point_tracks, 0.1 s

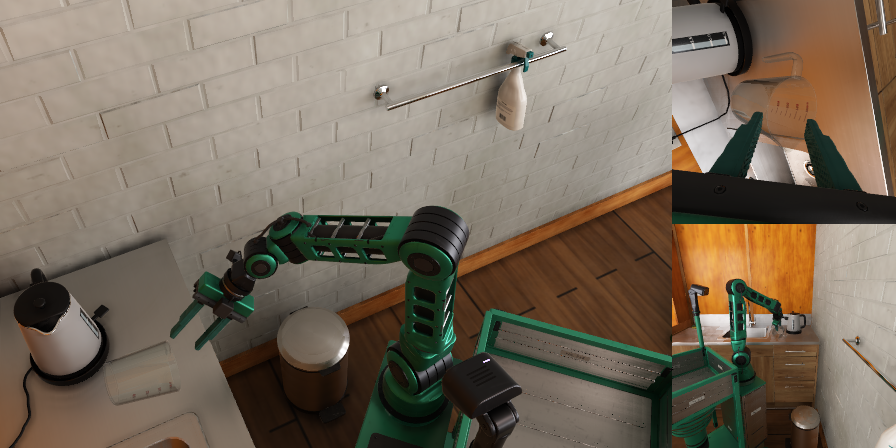R -334 255 1480, -64 68 36, 76 49 43, 53. Camera 1442, 1 -63 -77
0: (217.4, 302.7, 1.437)
1: (172.4, 329.5, 1.464)
2: (200.3, 343.2, 1.496)

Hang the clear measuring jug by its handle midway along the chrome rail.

0: (223.9, 307.2, 1.457)
1: (174.6, 328.3, 1.475)
2: (199.1, 346.0, 1.506)
